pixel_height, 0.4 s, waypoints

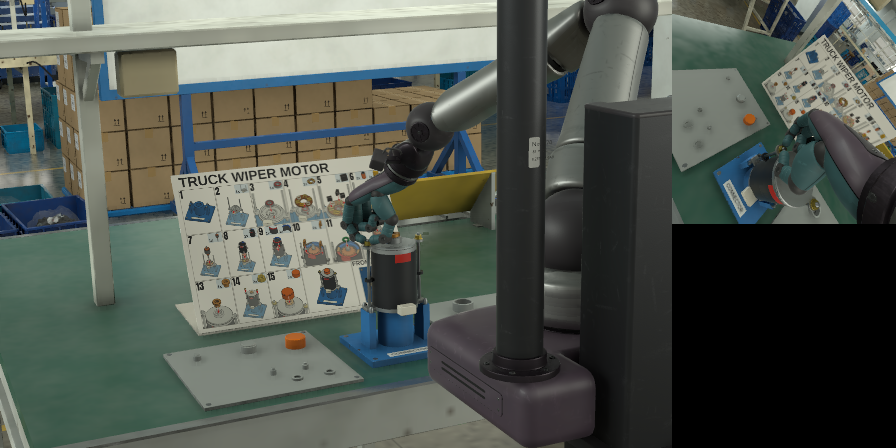R 39 484 1785, 0 100 0, -79 0 62, 0, tips 17 35 105, 19 57 107, 6 43 72, -10 41 64, -21 39 58. Base. Camera 662, -1 24 97, 100 3 0

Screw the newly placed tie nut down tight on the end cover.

R369246178500569501501t502505499i501494498m500500499r500500499l500500499 B500500500
